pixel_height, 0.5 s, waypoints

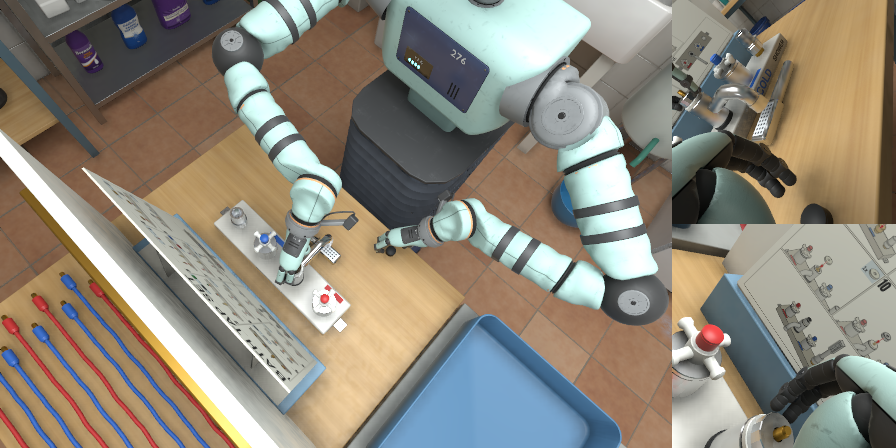R -19 773 217, 0 100 1, -48 1 -88, 38, tips 12 14 104, 20 64 105, 5 65 105. L 207 843 293, 0 100 0, 99 0 11, 42, tips 13 -12 104, 20 -66 105, 5 -67 105. Base. Camera 881, 8 92 38, 100 -9 0

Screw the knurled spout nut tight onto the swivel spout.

R294266109499416499499t501500500i500500500m500500500 L393246038500500500501t500500500i500500500m500499500 B500500500
